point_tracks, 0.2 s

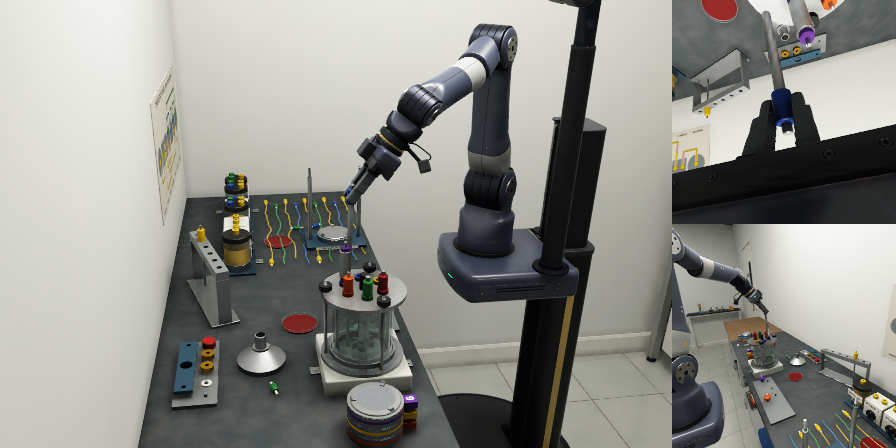R 33 -60 1351, -59 77 23, 16 39 -91, 19. Base. Camera 1713, 0 -92 -39
0: (386.3, 147.3, 1.323)
1: (349.1, 190.4, 1.369)
2: (352.6, 197.1, 1.333)
base: (0.000, 0.000, 0.000)

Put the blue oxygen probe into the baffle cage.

0: (398.0, 157.1, 1.311)
1: (360.6, 201.0, 1.353)
2: (363.5, 206.5, 1.325)
